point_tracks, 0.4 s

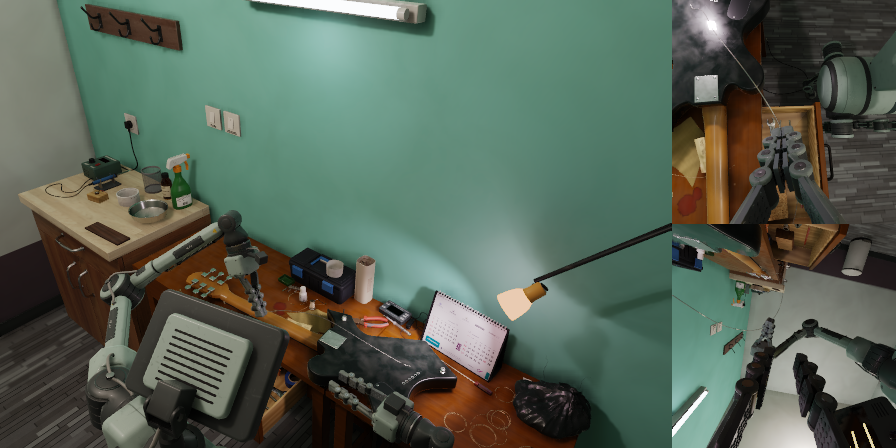R 13 358 1064, -79 -34 51, -61 39 -69, 26. L -198 224 1236, 28 94 19, -46 30 -83, 0. Camera 1788, 3 -86 -52
0: (386.2, 411.4, 1.003)
1: (346.8, 376.4, 1.080)
2: (334.6, 389.1, 1.048)
10: (244.6, 266.3, 1.214)
11: (256.6, 310.6, 1.228)
12: (261.2, 307.2, 1.245)

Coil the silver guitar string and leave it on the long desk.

0: (386.2, 411.5, 1.004)
1: (346.8, 376.5, 1.080)
2: (334.6, 389.2, 1.049)
10: (240.2, 238.6, 1.167)
11: (258.7, 283.9, 1.155)
12: (263.3, 281.6, 1.173)
